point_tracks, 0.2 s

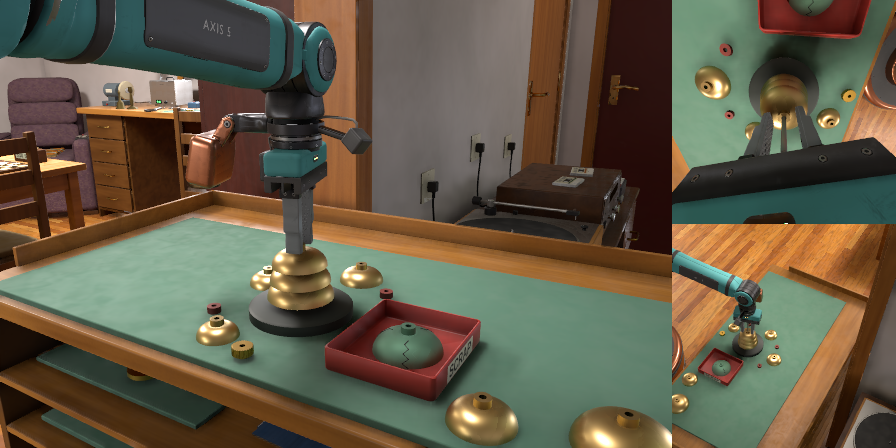R -47 20 736, 1 96 28, -26 28 -93, 32. Camera 341, -1 -96 -28
0: (295.7, 145.9, 0.702)
1: (304.7, 232.2, 0.760)
2: (291.9, 244.4, 0.712)

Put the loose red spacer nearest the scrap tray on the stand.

0: (293.8, 99.0, 0.686)
1: (303.2, 190.8, 0.745)
2: (290.0, 200.4, 0.696)
